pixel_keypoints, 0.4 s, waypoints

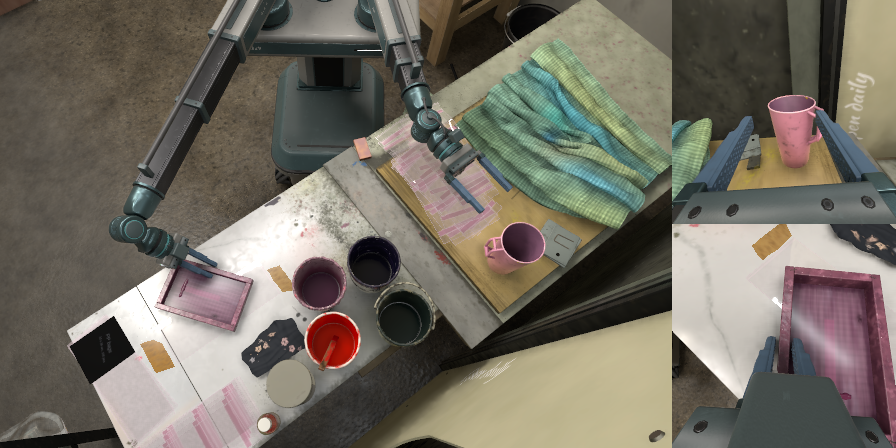R -332 118 1176, 59 45 67, -29 89 -34, 21. L 367 -63 1047, 61 75 -25, -79 57 -22, 80. Camera 1153, -1 -36 -93

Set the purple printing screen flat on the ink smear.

R335536493375559491372569497 L621402495640475495671440495
